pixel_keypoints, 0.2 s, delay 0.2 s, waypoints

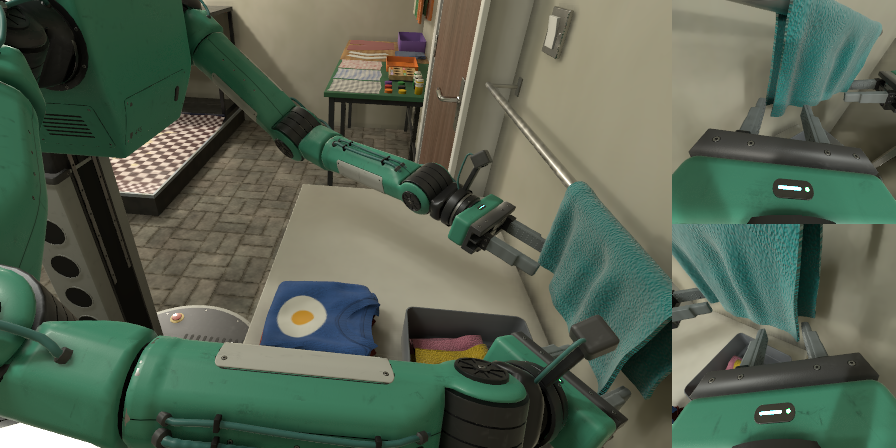R 274 163 432, 80 6 59, 49 49 -72, 50. L 299 48 592, 68 53 -51, -72 37 -59, 52. Base. Camera 571, 3 -83 -55

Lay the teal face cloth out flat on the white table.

R698753513724687510786759511 L636487491695567492715537492 B500500500
